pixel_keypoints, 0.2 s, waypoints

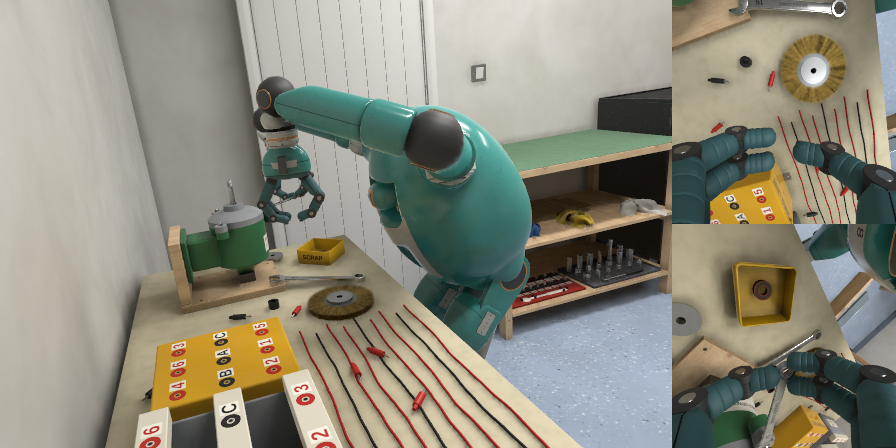R -100 -70 1296, 39 91 -15, 82 -41 -40, 5, tips 0 -12 128, 12 11 131, -12 10 132. L -80 -5 946, 11 95 29, 99 -9 -10, 14, tips 0 16 130, 12 -15 131, -12 -15 131. Base. Camera 1282, -12 -95 -29

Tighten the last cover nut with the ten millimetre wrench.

R459397488468462483472458483t500505497i500495497m500494496 L449403500465493500450496500t500499500i500500500m500500500 B500500501
